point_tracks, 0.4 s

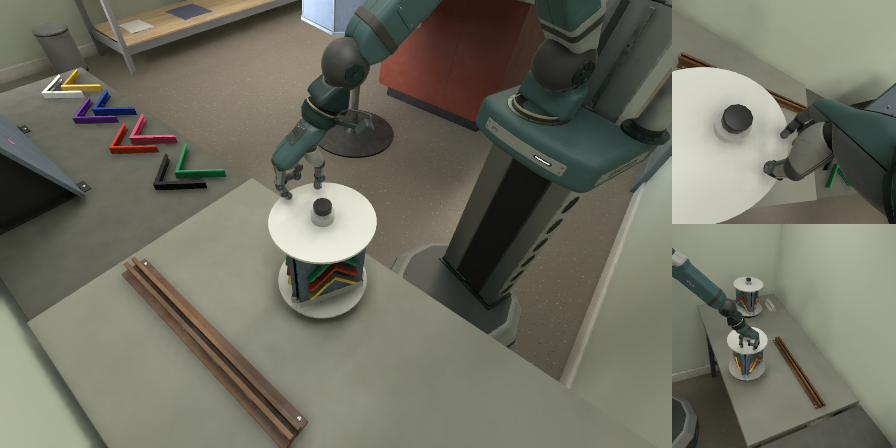R -65 -69 675, 9 62 78, -92 35 -16, 28, tips 15 17 125, 15 76 125, 7 44 74. Base. Camera 706, 3 -66 -75
0: (289.3, 137.0, 0.581)
1: (313.1, 183.4, 0.679)
2: (289.9, 191.6, 0.671)
3: (0.015, 0.017, 0.125)
4: (0.015, 0.076, 0.125)
5: (0.007, 0.044, 0.074)
base: (0.000, 0.000, 0.000)

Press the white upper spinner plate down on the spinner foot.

0: (291.3, 133.9, 0.582)
1: (315.3, 180.6, 0.679)
2: (292.1, 188.7, 0.672)
4: (0.015, 0.077, 0.126)
